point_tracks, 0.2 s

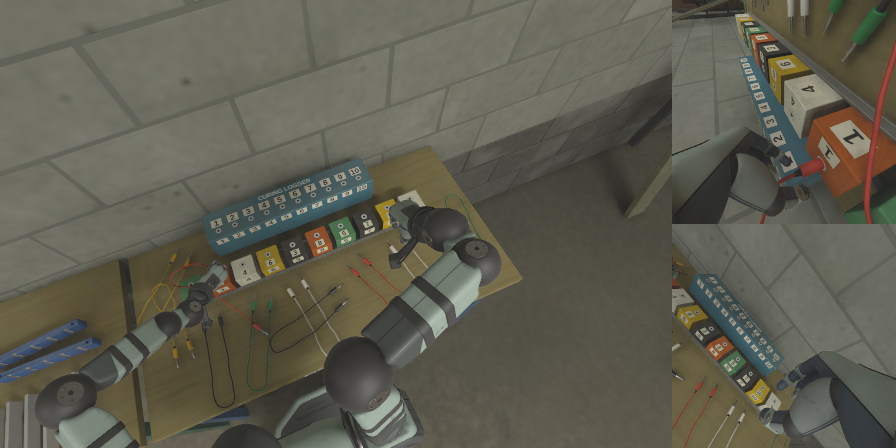R 134 17 750, 6 46 88, -38 -81 45, 15, tips 13 20 104, 12 59 106, 5 36 62, -8 34 55. L -376 143 1081, -46 -19 86, -74 62 -26, 16, tips 13 -19 104, 13 -59 105, 6 -37 62, -9 -34 55. Base. Camera 1915, -6 -46 -89
0: (404.5, 202.0, 0.644)
1: (402.1, 238.0, 0.742)
2: (394.4, 224.3, 0.758)
3: (0.013, 0.020, 0.104)
4: (0.012, 0.059, 0.106)
5: (0.005, 0.036, 0.062)
6: (-0.008, 0.034, 0.055)
10: (219.4, 283.1, 0.977)
11: (207.3, 273.7, 1.076)
12: (217.2, 265.9, 1.086)
13: (0.013, -0.019, 0.104)
14: (0.013, -0.059, 0.105)
15: (0.006, -0.037, 0.062)
16: (-0.009, -0.034, 0.055)
base: (0.000, 0.000, 0.000)

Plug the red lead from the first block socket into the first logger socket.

0: (404.6, 202.2, 0.644)
1: (402.1, 238.0, 0.742)
2: (394.5, 224.4, 0.758)
3: (0.012, 0.020, 0.105)
6: (-0.008, 0.034, 0.056)
10: (220.0, 284.9, 0.965)
11: (208.0, 275.3, 1.064)
12: (217.8, 267.7, 1.074)
15: (0.005, -0.037, 0.062)
